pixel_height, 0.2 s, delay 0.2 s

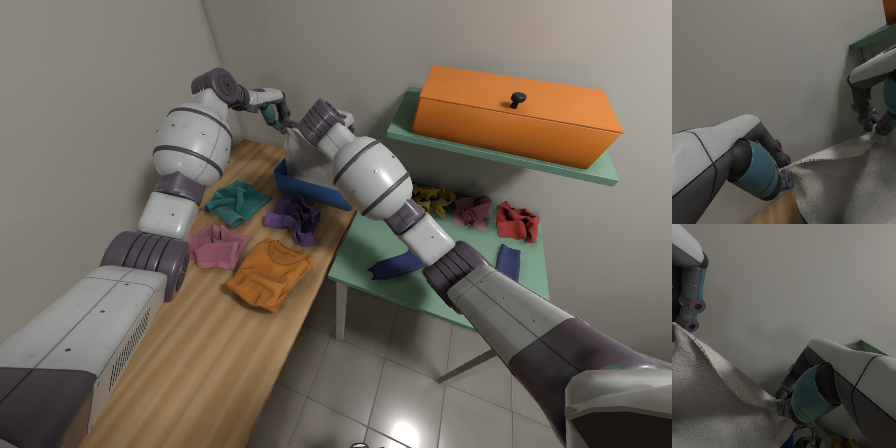R 12 498 717, 6 96 29, 43 -29 86, 0, tips 17 48 153, 28 65 155, 6 68 155. L -173 472 789, 23 95 20, -47 29 -84, 0, tips 23 -50 153, 32 -65 155, 5 -60 154. Base. Head -7 51. Camera 694, 0 78 63, 100 0 0

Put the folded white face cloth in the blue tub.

R341148177497500502500t509538483i501476488m501487493 L286129202497500502500t503466484i496523488m502510494 B500500500
